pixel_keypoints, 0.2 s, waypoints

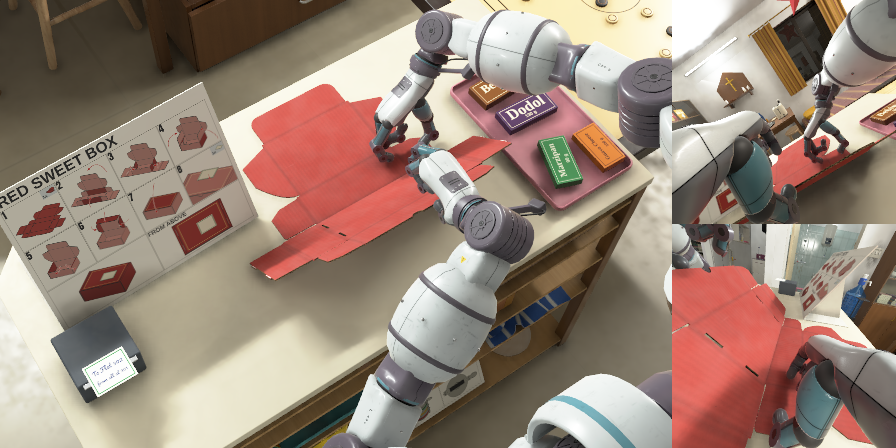R 142 -144 1966, 15 76 63, -90 36 -23, 34, tips 23 20 138, 23 96 141, 9 55 93. L 161 -64 1727, -24 15 96, 49 87 -1, 34, tips 24 -21 139, 23 -96 141, 8 -55 93. Base. Camera 1627, 1 -51 -86

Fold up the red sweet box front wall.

R562325506579392505559405506t495501501i498502501m500500500 L608410497592450497578414498t499499500i500500500m500500500 B500500500
